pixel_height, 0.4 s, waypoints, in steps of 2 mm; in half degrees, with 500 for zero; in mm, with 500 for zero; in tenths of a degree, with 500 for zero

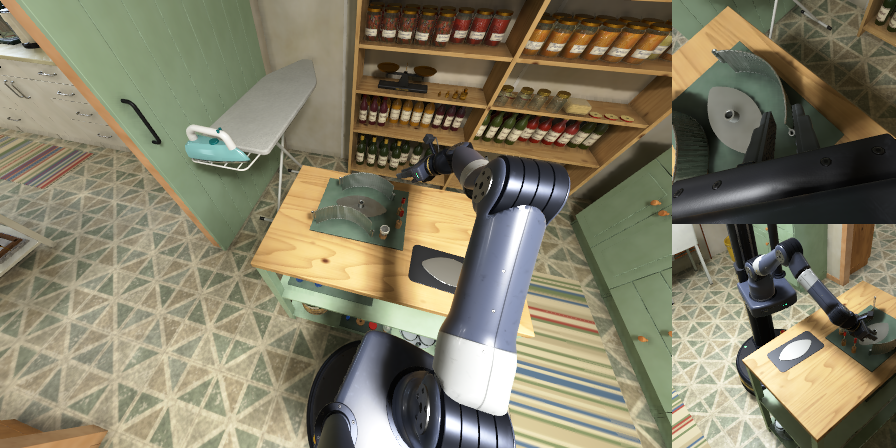R 248 567 640, -49 71 50, 71 0 70, 22. Base. Camera 1524, 0 81 59, 100 0 0

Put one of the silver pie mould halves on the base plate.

R382181435501501499500 B500500500
